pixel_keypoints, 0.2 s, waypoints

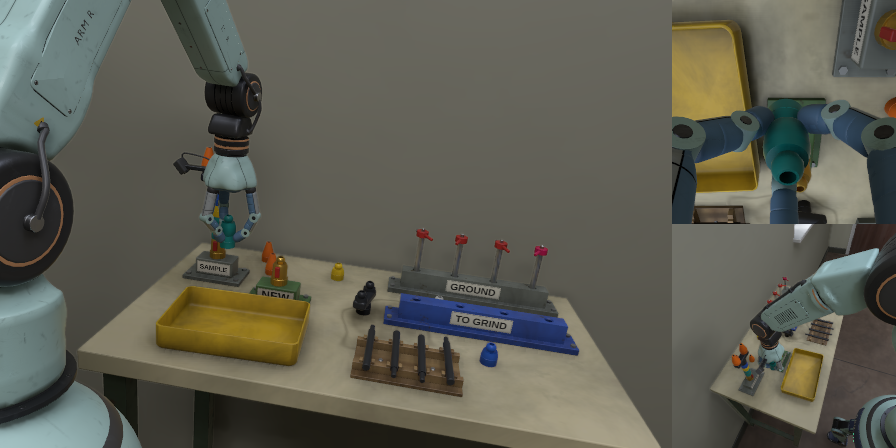R -198 18 964, -11 94 32, 61 -19 77, 18, tips 0 -16 145, 16 10 145, -15 9 145. Base. Camera 469, 10 -95 -31

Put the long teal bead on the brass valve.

R445404498436501504445498492t500523485i470483477m529484478 B500500500
